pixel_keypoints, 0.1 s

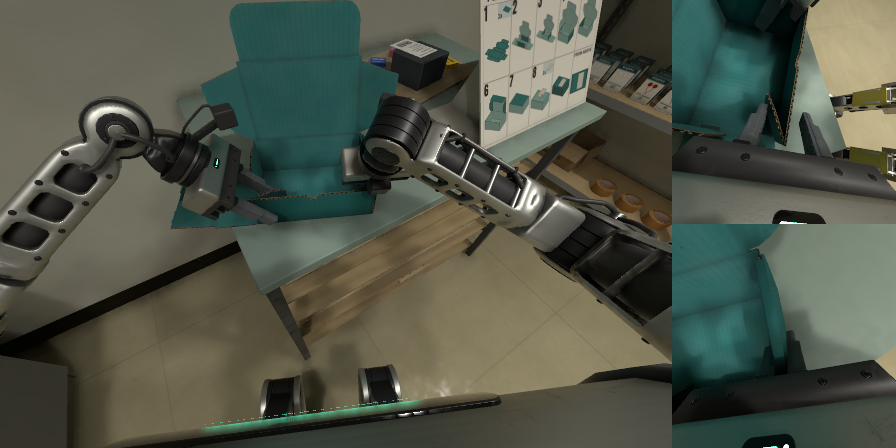R 59 -85 508, -6 11 99, 99 -9 7, 9. L -113 -32 434, 63 37 68, 11 83 -55, 46. Base. Head -6 54. Camera 388, 0 -59 -81

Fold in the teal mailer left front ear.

R542403502523435502534434501 L361415501431494500432448500 B500500500
